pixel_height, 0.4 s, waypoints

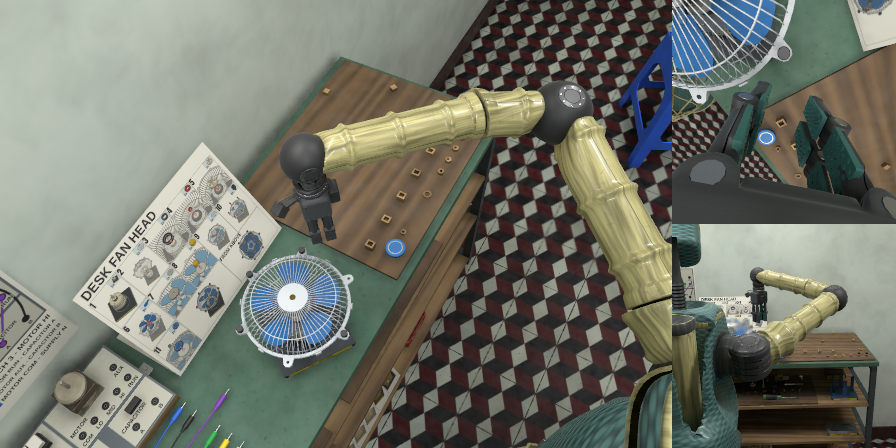R -138 1000 604, 0 100 1, -22 -1 97, 37. Base. Camera 1201, -9 85 52, 99 11 0

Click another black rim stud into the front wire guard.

R366187168500513499500 B500500500
